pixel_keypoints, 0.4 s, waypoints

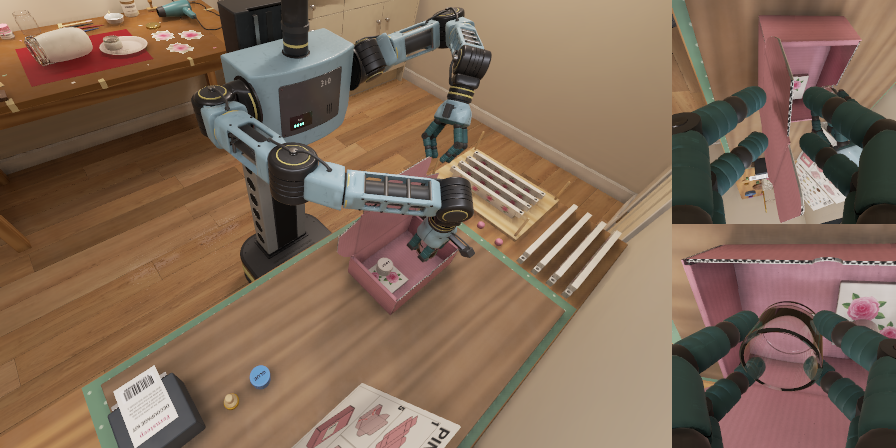R 227 53 813, 3 44 90, -78 58 -25, 34, tips 19 -24 130, 19 27 131, -19 23 131, -19 -23 131. L 268 -178 852, -23 91 36, 73 40 -56, 23, tips 19 20 131, 19 -19 131, -19 -20 131, -19 20 131. Base. Camera 782, 6 -63 -77

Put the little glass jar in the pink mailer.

R595520553591541544580554549t500512497i501478492m501480493r501518494 L618325500610401497593392502t500500500i500500500m500500500r500500500 B500500500
